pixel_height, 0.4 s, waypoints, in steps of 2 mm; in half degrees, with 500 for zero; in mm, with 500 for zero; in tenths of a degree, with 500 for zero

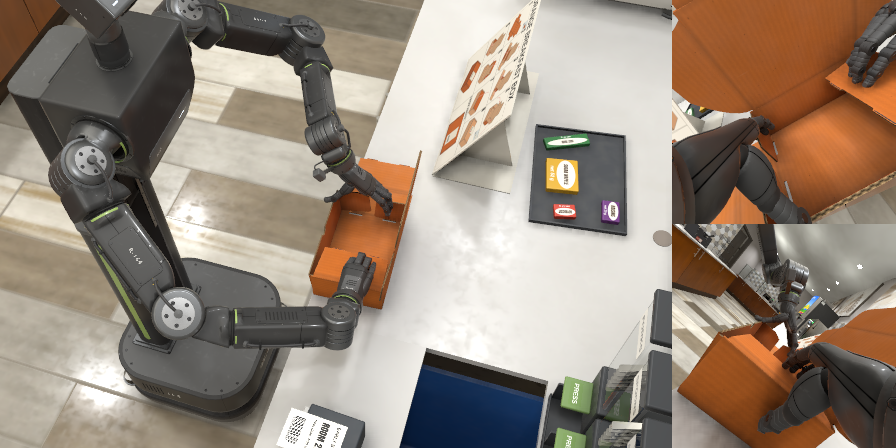R -7 1368 789, 13 89 44, 23 -46 86, 68, tips 13 3 106, 18 82 106, 4 86 105, -10 82 102, -23 80 90. L 2 1375 978, -15 97 -21, -97 -11 20, 81, tips 15 31 88, 18 -110 90, 3 -111 91, -12 -110 88, -26 -105 70. Base. Camera 2323, -3 83 56, 100 3 0

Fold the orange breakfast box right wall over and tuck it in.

R357279473480499506495t500501500i499496500m500499500r500498501l500499500 L356210473498501500500t497497502i500499500m484496494r521514504l500499499 B500500500
